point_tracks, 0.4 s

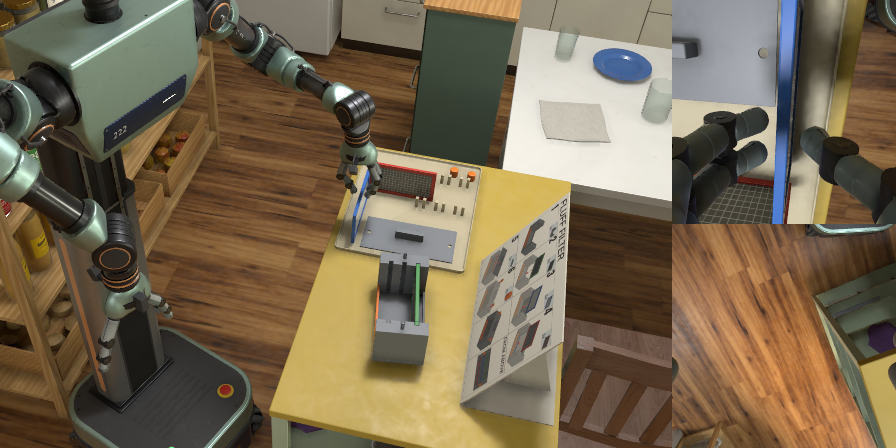R -354 196 1426, -4 72 70, 55 -57 61, 126, tips 0 -75 146, 12 74 147, -12 74 147. L 62 -86 1988, 8 73 68, -97 -10 22, 19, tips 0 19 145, 12 -18 147, -12 -18 147. Base. Camera 2288, 4 -72 -70
0: (123.4, 289.9, 1.342)
1: (103.1, 362.9, 1.381)
2: (161.8, 308.6, 1.470)
3: (0.000, -0.075, 0.146)
4: (0.012, 0.074, 0.147)
5: (-0.012, 0.074, 0.147)
10: (357.2, 148.8, 1.907)
11: (352.3, 187.1, 1.992)
12: (368.0, 188.5, 1.984)
13: (0.000, 0.019, 0.145)
14: (0.012, -0.018, 0.147)
15: (-0.012, -0.018, 0.147)
base: (0.000, 0.000, 0.000)

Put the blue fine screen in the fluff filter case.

0: (123.6, 290.3, 1.342)
1: (103.3, 363.2, 1.381)
2: (162.0, 308.9, 1.470)
10: (356.9, 151.9, 1.912)
11: (353.4, 190.0, 1.997)
12: (366.6, 191.2, 1.990)
13: (0.000, 0.014, 0.145)
14: (0.012, -0.013, 0.147)
15: (-0.012, -0.012, 0.147)
